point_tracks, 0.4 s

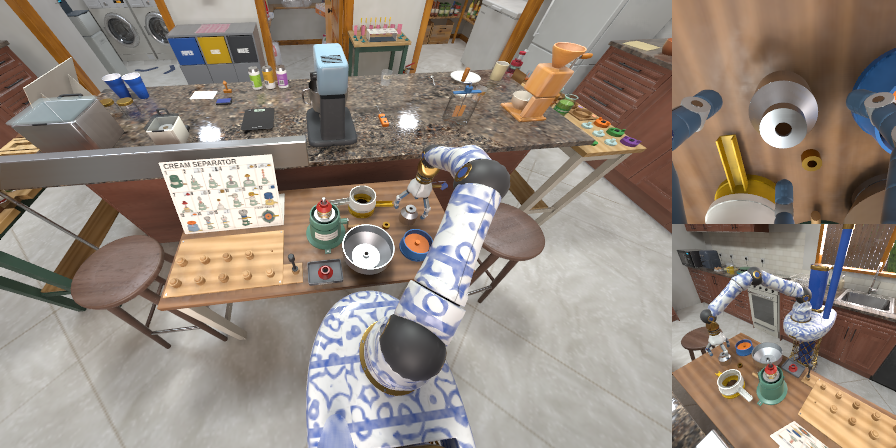R 321 -76 945, -1 59 80, -50 69 -52, 110, tips 0 -63 147, 55 32 147, -55 32 147. Base. Head -6 54. Camera 800, 0 -59 -81
0: (420.1, 184.1, 0.848)
1: (416.1, 195.3, 0.979)
2: (406.0, 215.5, 0.911)
3: (0.000, -0.063, 0.147)
4: (0.055, 0.032, 0.147)
5: (-0.055, 0.032, 0.147)
base: (0.000, 0.000, 0.000)
head: (-0.113, 0.943)

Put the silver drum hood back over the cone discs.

0: (416.0, 193.8, 0.889)
1: (411.6, 205.4, 1.011)
2: (404.0, 220.6, 0.960)
3: (0.000, -0.051, 0.147)
4: (0.038, 0.022, 0.147)
5: (-0.039, 0.022, 0.147)
